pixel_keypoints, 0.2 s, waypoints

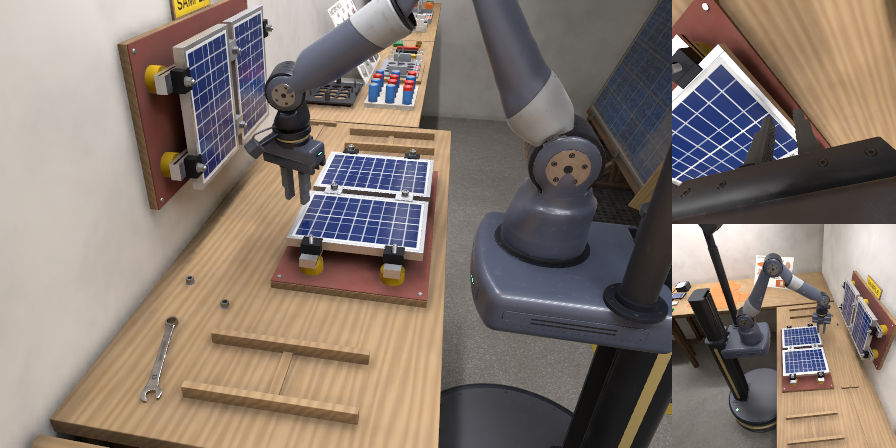R -76 -57 1051, 3 80 60, -85 -29 43, 25. Base. Camera 604, 1 -86 -52

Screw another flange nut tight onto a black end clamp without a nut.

R439399468454480482431477467 B500500500
